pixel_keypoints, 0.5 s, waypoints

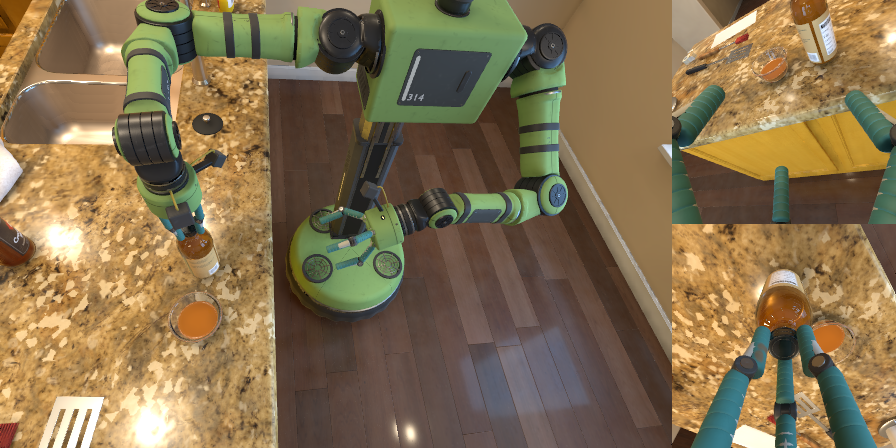R -270 5 657, -13 50 85, 99 12 8, 27. L -17 44 714, -94 33 2, -28 -85 45, 102. Camera 1704, 13 -50 -85

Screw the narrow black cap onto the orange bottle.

R335444502347502503358503500 L547502500
